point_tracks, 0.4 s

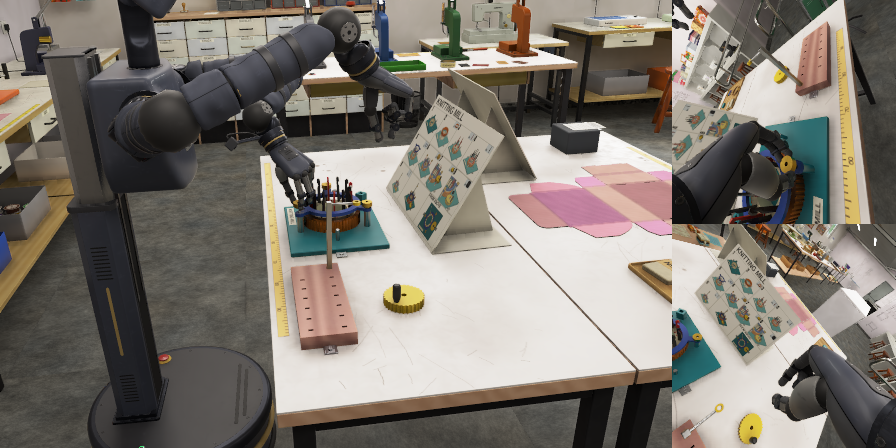R 93 -170 1118, 3 91 41, 86 -24 46, 4, tips 15 33 125, 16 61 125, 6 43 74, -10 40 66, -21 39 59. L -91 -54 1425, 15 84 52, -70 -28 66, 18, tips 15 -31 124, 24 -65 125, 6 -64 125, -11 -43 56, -22 -42 51. Base. Camera 629, -3 -91 -41
0: (384.6, 66.8, 1.068)
1: (379.3, 133.1, 1.112)
2: (389.9, 131.0, 1.123)
3: (0.015, 0.033, 0.125)
4: (0.016, 0.061, 0.125)
5: (0.006, 0.043, 0.074)
6: (-0.010, 0.040, 0.066)
7: (-0.021, 0.039, 0.059)
10: (287.1, 155.0, 1.363)
11: (291.6, 198.3, 1.437)
12: (302.1, 202.3, 1.412)
13: (0.015, -0.031, 0.124)
14: (0.024, -0.065, 0.125)
15: (0.006, -0.064, 0.125)
16: (-0.011, -0.043, 0.056)
17: (-0.022, -0.042, 0.051)
base: (0.000, 0.000, 0.000)

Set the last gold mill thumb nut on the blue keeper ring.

0: (384.6, 67.0, 1.068)
1: (379.3, 133.3, 1.112)
2: (389.9, 131.1, 1.123)
3: (0.015, 0.032, 0.125)
4: (0.015, 0.061, 0.126)
6: (-0.010, 0.041, 0.065)
7: (-0.022, 0.040, 0.059)
10: (288.0, 156.5, 1.365)
11: (294.5, 200.4, 1.434)
12: (300.9, 202.9, 1.419)
13: (0.016, -0.040, 0.121)
14: (0.023, -0.060, 0.124)
15: (0.006, -0.060, 0.124)
base: (0.000, 0.000, -0.001)
